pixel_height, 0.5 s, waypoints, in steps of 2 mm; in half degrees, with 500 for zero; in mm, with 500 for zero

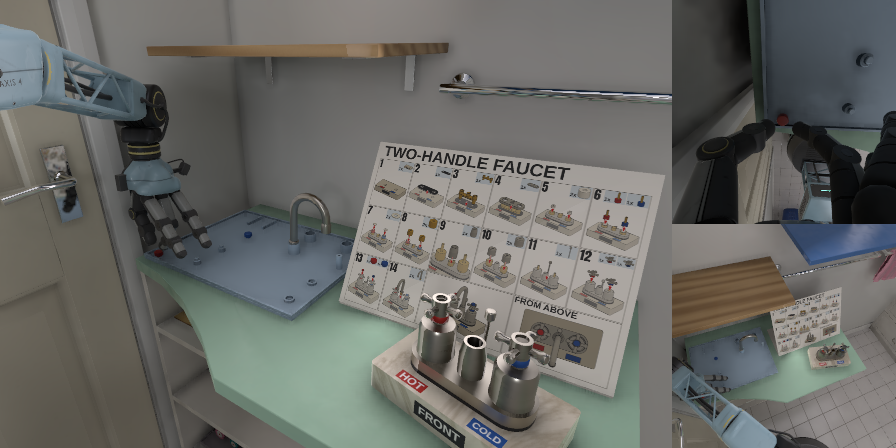R -392 380 800, -4 100 -5, 83 0 -56, 22, tips 0 -24 176, 30 125 157, 0 22 178, -30 125 157. Camera 1250, 0 40 92, 100 1 0

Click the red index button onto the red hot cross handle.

R157243428500500500498t500500500i500501500m500499500r500500500
